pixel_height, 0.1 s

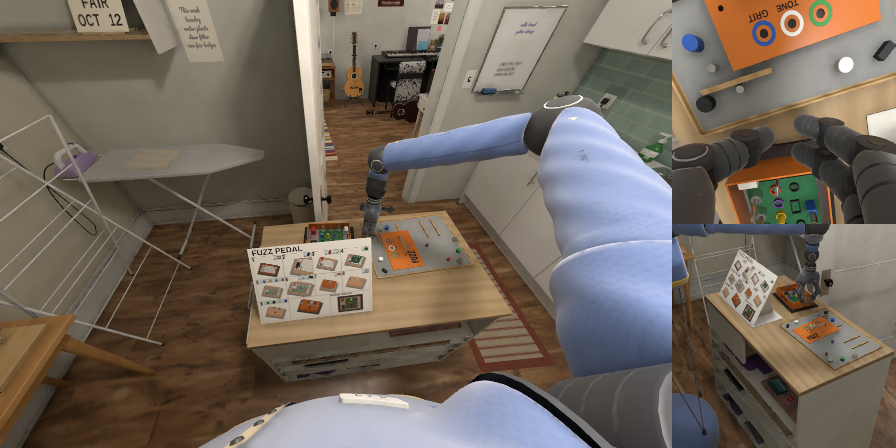R 144 758 670, -2 100 -1, -22 -1 -98, 17, tips 0 -20 176, 15 19 178, -15 19 178. Base. Camera 863, 0 73 68, 100 0 0

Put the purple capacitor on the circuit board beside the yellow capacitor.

R379231100499507501501t500499501i500501500m500500500 B500500500
